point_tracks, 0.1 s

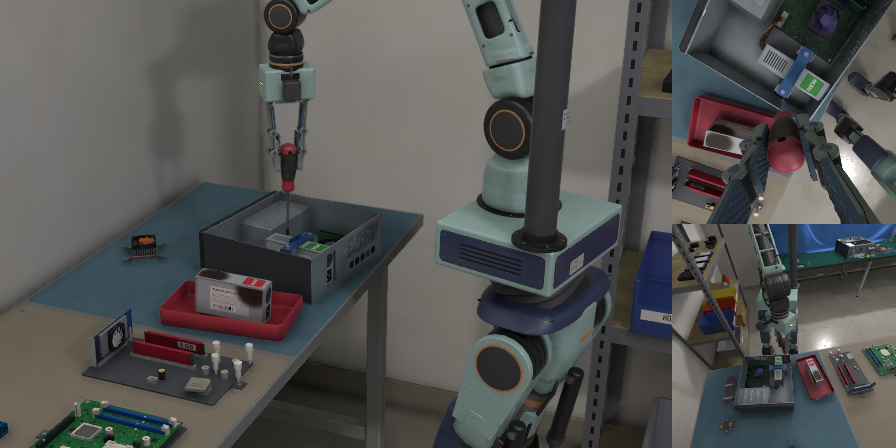R -93 -126 2022, -1 92 38, 96 -10 26, 29. Base. Camera 945, 0 -92 -38
0: (285.9, 97.2, 1.976)
1: (274.3, 158.8, 2.015)
2: (299.0, 156.6, 2.028)
base: (0.000, 0.000, 0.000)

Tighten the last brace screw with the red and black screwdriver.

0: (285.6, 105.4, 1.989)
1: (276.3, 165.2, 2.035)
2: (296.6, 165.4, 2.035)
